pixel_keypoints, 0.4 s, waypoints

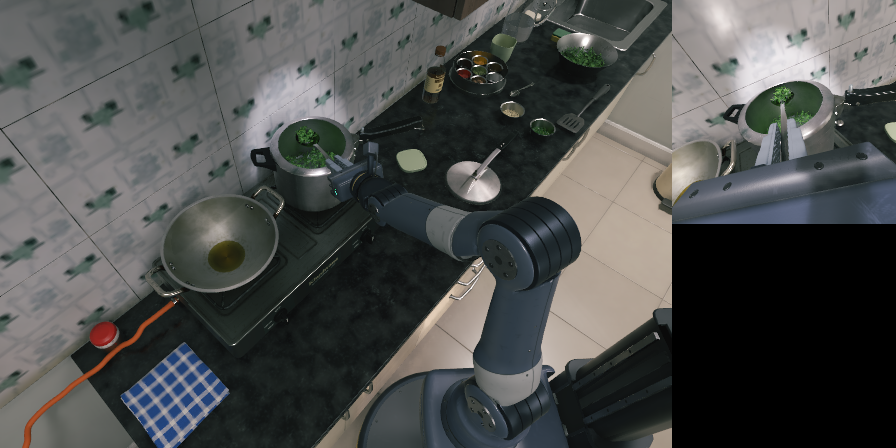R -3 -141 1028, -49 -47 73, 86 -42 29, 13. Camera 1873, 0 -58 -82

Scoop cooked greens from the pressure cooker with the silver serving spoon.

R530431463495399464506393462
